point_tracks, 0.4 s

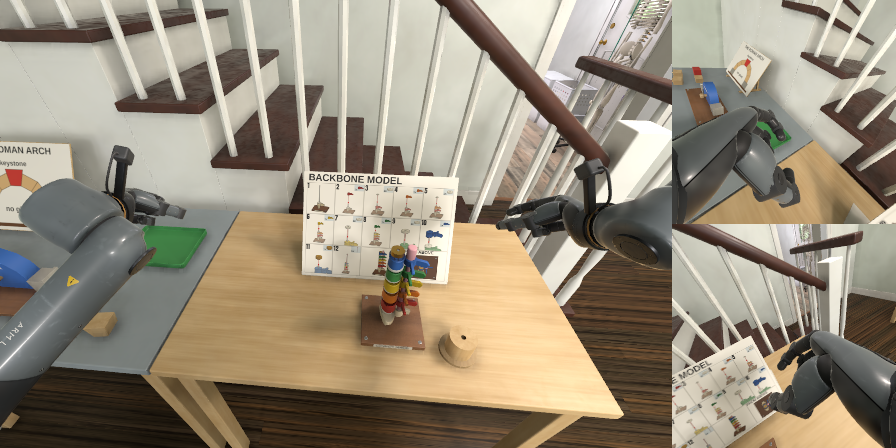R 329 -8 546, -56 18 81, 74 -32 59, 20, tips 17 21 123, 26 72 125, 6 43 75, -13 40 67. L -326 -32 574, 43 9 90, 88 21 -44, 26, tips 17 -17 108, 27 -76 110, 6 -44 75, -13 -41 66. Base. Head 3 39. Camera 1422, 0 -77 -63
0: (591.4, 204.2, 0.450)
1: (505.8, 222.4, 0.534)
2: (514.1, 215.7, 0.558)
3: (0.017, 0.021, 0.123)
4: (0.026, 0.072, 0.125)
5: (0.006, 0.043, 0.075)
6: (-0.013, 0.040, 0.067)
10: (99.6, 196.5, 0.466)
11: (177.3, 209.0, 0.564)
12: (162.6, 204.7, 0.584)
13: (0.017, -0.017, 0.108)
14: (0.027, -0.076, 0.110)
15: (0.006, -0.044, 0.075)
16: (-0.013, -0.041, 0.066)
base: (0.000, 0.000, 0.000)
head: (0.051, 0.685)

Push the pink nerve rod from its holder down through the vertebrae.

0: (550.4, 204.2, 0.459)
1: (471.9, 230.6, 0.524)
2: (475.6, 220.9, 0.554)
4: (0.026, 0.071, 0.125)
5: (0.006, 0.044, 0.074)
10: (99.8, 196.5, 0.466)
11: (177.5, 209.0, 0.564)
12: (162.7, 204.7, 0.584)
